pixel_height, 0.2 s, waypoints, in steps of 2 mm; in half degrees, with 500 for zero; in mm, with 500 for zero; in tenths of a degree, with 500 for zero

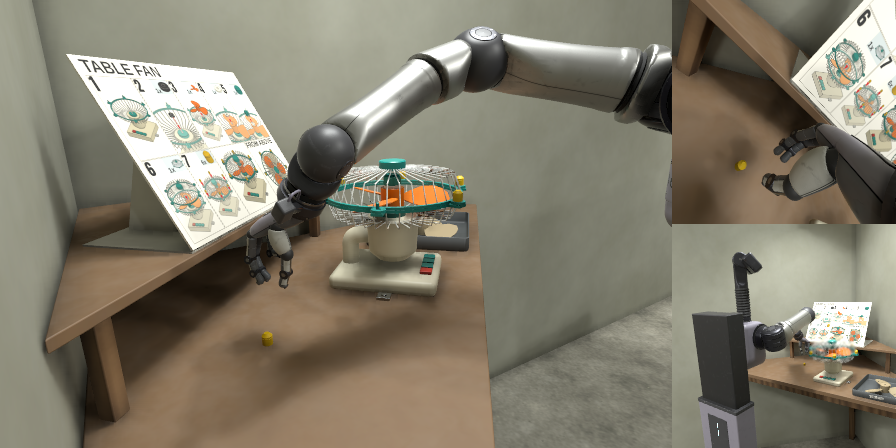R -101 233 558, 1 100 -1, -83 1 56, 25, tips 13 20 105, 20 58 105, 6 58 105, -9 34 55. Base. Camera 1096, -1 27 96, 100 4 0

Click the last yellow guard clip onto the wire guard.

R263305411501520500501t500500499r500500499 B500500500
